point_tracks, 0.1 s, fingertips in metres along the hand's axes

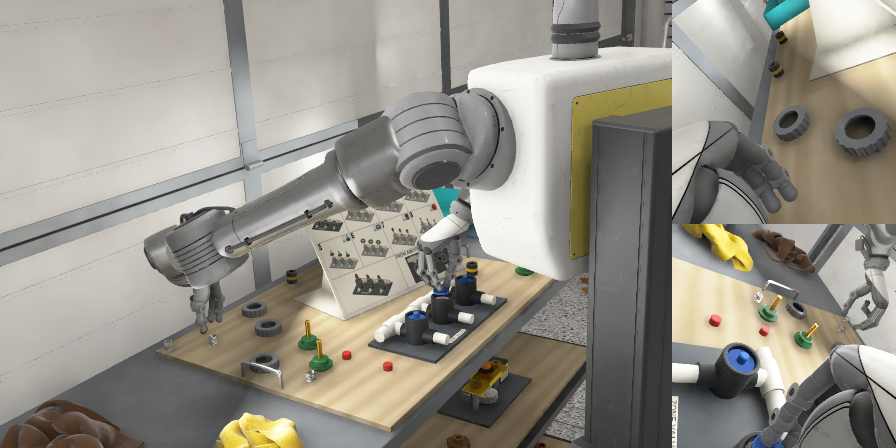R 226 128 1642, 7 95 30, -96 15 -23, 3, tips 17 39 134, 26 58 136, 7 59 135, -11 46 61. L -273 210 1643, 8 95 30, -23 31 -92, 39, tips 14 -23 134, 26 -78 135, 6 -79 135, -11 -43 71. Base. Camera 741, -7 -95 -30
0: (438.3, 229.4, 1.606)
1: (445.0, 281.3, 1.645)
2: (435.0, 283.1, 1.639)
3 thumb: (0.017, 0.039, 0.134)
4 index: (0.026, 0.058, 0.136)
5 middle: (0.007, 0.059, 0.135)
6 ring: (-0.011, 0.046, 0.061)
10: (201.3, 268.8, 1.606)
11: (203.2, 326.6, 1.616)
12: (213.7, 314.8, 1.670)
13 thumb: (0.014, -0.023, 0.134)
14 index: (0.026, -0.078, 0.135)
15 middle: (0.006, -0.079, 0.135)
16 ring: (-0.011, -0.043, 0.071)
base: (0.000, 0.000, 0.000)

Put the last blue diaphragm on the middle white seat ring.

0: (438.9, 233.4, 1.608)
1: (445.1, 285.3, 1.646)
2: (436.4, 286.9, 1.641)
3 thumb: (0.016, 0.046, 0.132)
4 index: (0.025, 0.055, 0.135)
5 middle: (0.007, 0.056, 0.134)
10: (201.3, 268.8, 1.606)
11: (203.1, 326.7, 1.616)
12: (213.7, 314.9, 1.670)
16 ring: (-0.011, -0.044, 0.071)
